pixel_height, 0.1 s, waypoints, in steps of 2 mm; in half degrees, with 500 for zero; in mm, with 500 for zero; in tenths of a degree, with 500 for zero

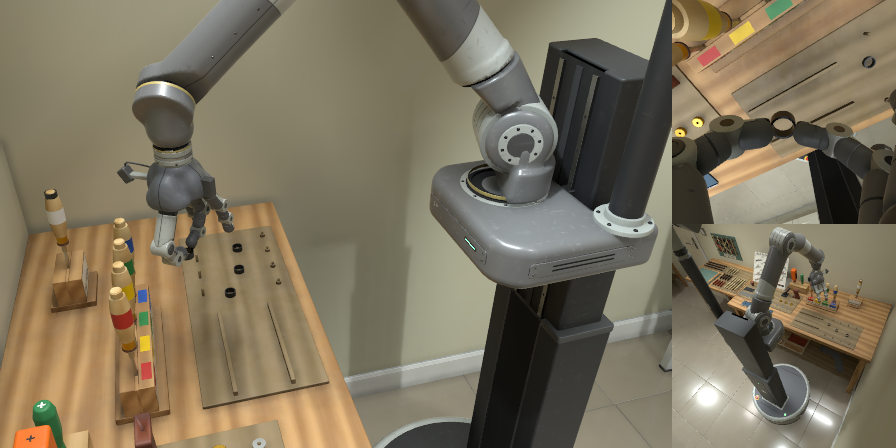R -250 626 897, 0 100 0, 30 0 95, 16, tips 0 -21 158, 30 101 174, 0 18 160, -30 100 173. Base. Camera 1721, 1 54 84, 100 -1 0

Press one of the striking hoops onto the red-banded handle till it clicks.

R176250556500493500485t500503498i500500500m500495498r500500500 B500500500
